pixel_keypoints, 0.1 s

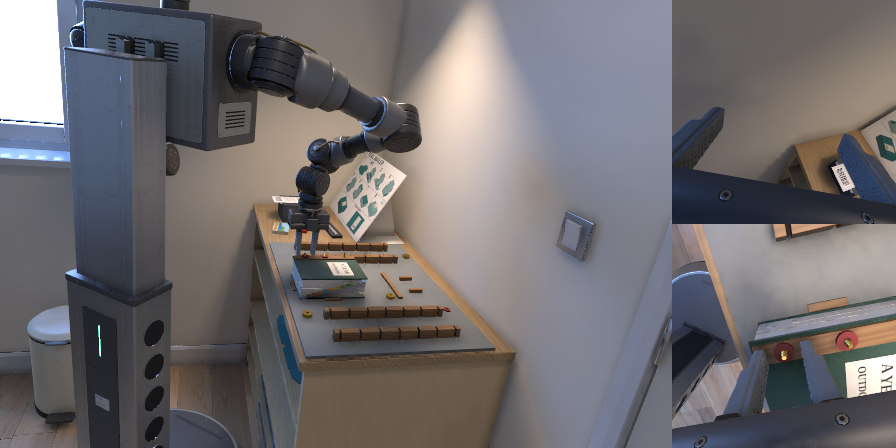R -88 77 1437, -12 94 33, 95 2 30, 33. L -459 -447 1762, 13 19 97, 97 16 -16, 110. Base. Camera 652, 12 -94 -33

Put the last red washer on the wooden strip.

R477470494 B500500500
